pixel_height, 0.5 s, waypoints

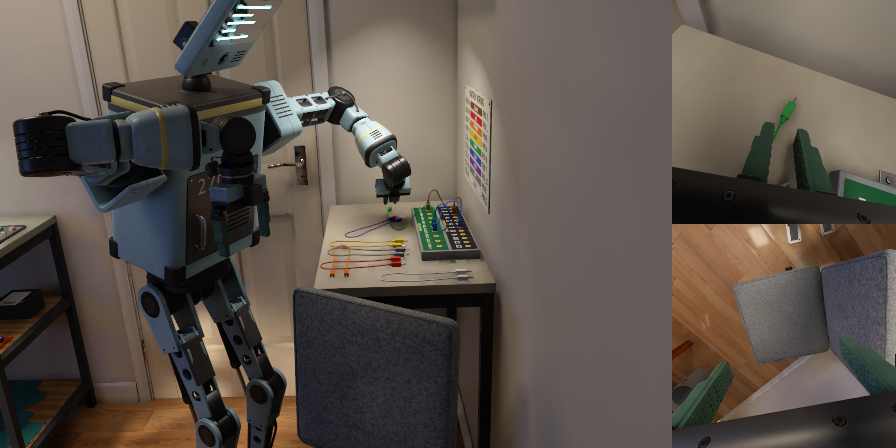R -201 390 1096, 0 100 0, 53 0 85, 110. L 149 581 1949, -5 67 74, 100 -1 7, 22. Base. Camera 637, -2 32 95, 100 6 0

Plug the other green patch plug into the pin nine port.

R244239247 L388200040501534500500 B500500500
